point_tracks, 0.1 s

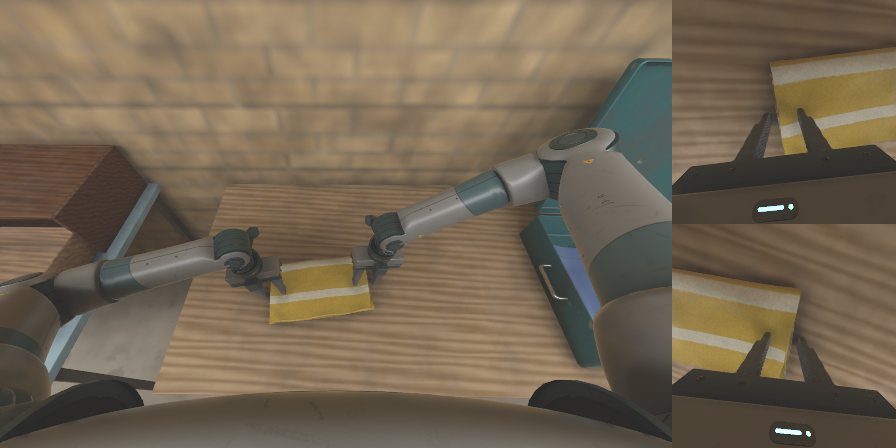R 88 172 779, -14 60 79, 98 -2 19, 50. L -187 200 758, 14 57 81, 98 -19 -4, 50. Base. Head 0 54. Camera 750, 0 -59 -81
0: (373.8, 260.2, 0.685)
1: (352.5, 279.9, 0.773)
2: (374.5, 278.3, 0.786)
10: (256.7, 273.9, 0.661)
11: (283.7, 288.2, 0.757)
12: (261.0, 292.3, 0.760)
base: (0.000, 0.000, 0.000)
head: (0.000, 0.941)

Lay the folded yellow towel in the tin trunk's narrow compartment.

0: (373.6, 260.6, 0.686)
1: (352.4, 280.2, 0.774)
2: (374.4, 278.6, 0.788)
10: (257.2, 274.3, 0.663)
11: (284.0, 288.5, 0.759)
12: (261.2, 292.6, 0.761)
